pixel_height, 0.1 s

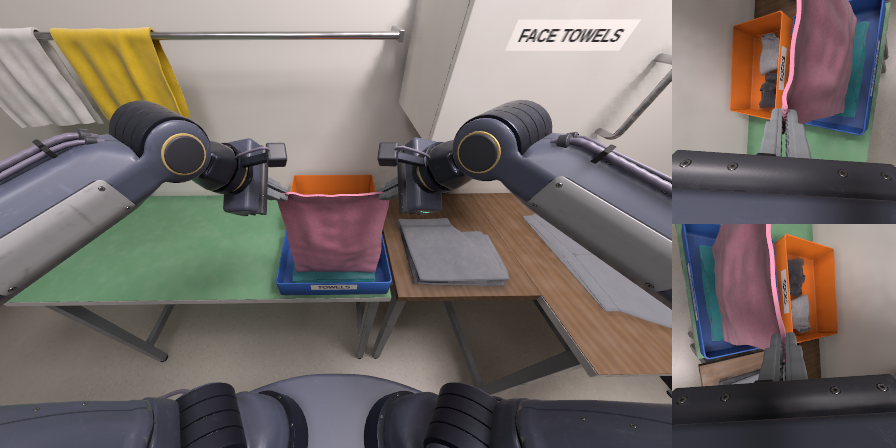R 100 274 360, -33 75 58, -1 -61 79, 3. L -111 274 358, 32 75 58, 1 61 -79, 4. Base. Head 0 45. Camera 623, 0 71 71, 100 0 0

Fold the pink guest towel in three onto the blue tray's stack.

R382198335498500500498 L279199334498500500496 B500500500
